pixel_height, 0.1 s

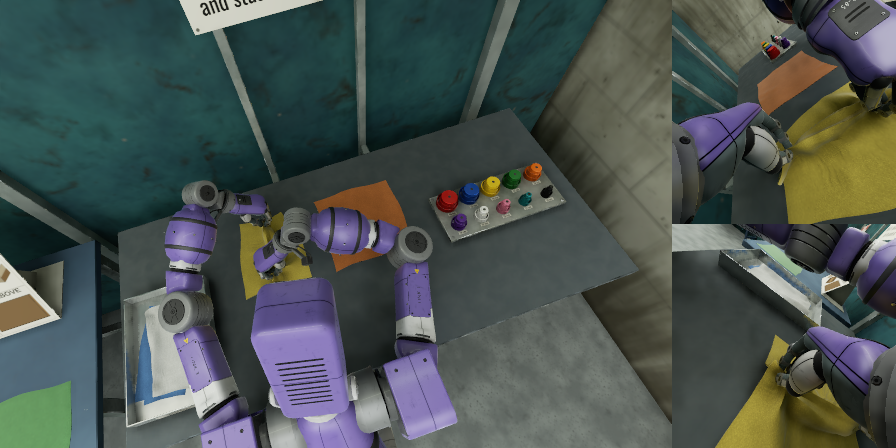R -246 957 355, 1 100 0, -95 1 -30, 0, tips 18 47 121, 23 61 125, 6 52 125, -10 43 55. L -299 936 507, 0 100 0, -95 0 -30, 0, tips 18 -45 121, 23 -59 124, 3 -46 123, -10 -43 56. Base. Camera 989, -7 88 47, 100 8 0

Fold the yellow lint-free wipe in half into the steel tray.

R274271049t499512495i499491497m500492496r500499501 L259221067t499487494i499506498m502507496r500501500 B500500500
